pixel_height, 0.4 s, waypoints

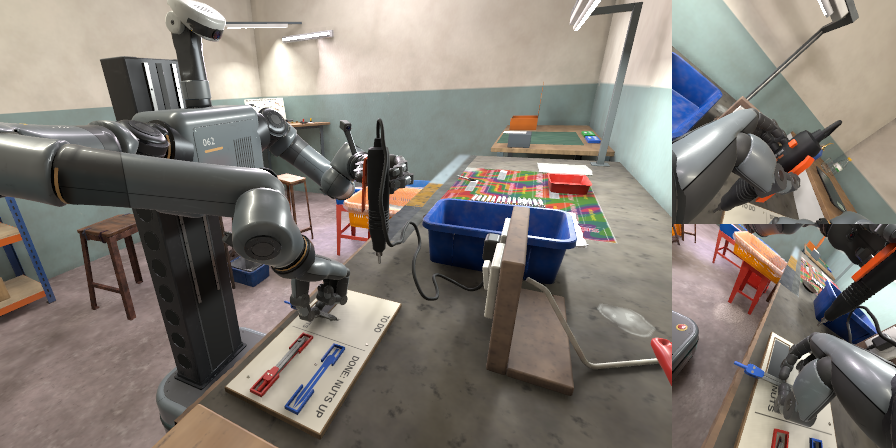R -42 353 485, 0 100 -2, 67 1 74, 0, tips 17 34 108, 24 53 109, 6 45 64, -13 40 58. L 67 148 595, -30 2 -95, -95 1 30, 40, tips 16 -18 124, 26 -75 124, 6 -75 125, -13 -39 59. Base. Camera 370, -2 37 93, 100 5 0

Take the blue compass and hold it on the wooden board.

R320314012499497500501t501508496i499492495m500500500r500500499 L376175223500500500485t503481497i499510498m500508498r500499500 B500500500
